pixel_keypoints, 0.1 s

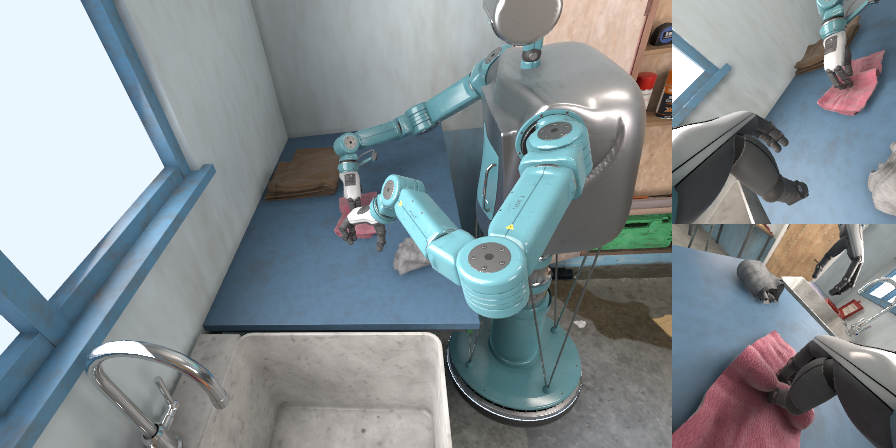R 70 -33 1279, 16 80 58, -9 60 -80, 5, tips 16 31 124, 21 49 125, 6 52 126. L 74 46 986, 10 75 65, 84 29 -46, 60, tips 15 -10 124, 21 -84 126, 4 -84 125. Base. Camera 1634, -17 -78 -61

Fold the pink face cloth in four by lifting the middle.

R515432496521478493520483499t505541480i496473484m499485492 L526469500544534498514518502t500500500i500500500m500500500 B500500500
